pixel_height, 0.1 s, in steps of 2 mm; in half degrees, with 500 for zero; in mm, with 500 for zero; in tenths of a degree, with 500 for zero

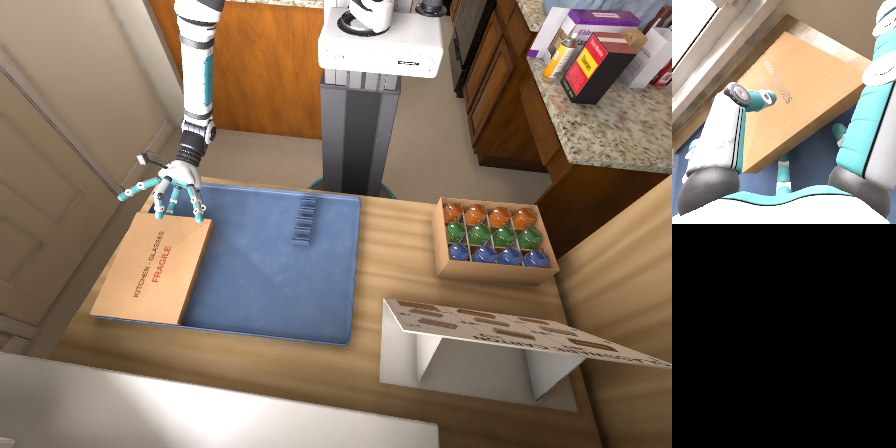R -433 663 469, -27 43 -86, 12 90 41, 108, tips 0 -28 147, 111 -36 129, 46 65 147, -47 64 147, -112 -36 129. Base. Camera 1552, 1 83 56, 100 -2 0

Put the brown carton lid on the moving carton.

R166215444494490496499t500500500i500500500m501500500r500500499l500500500
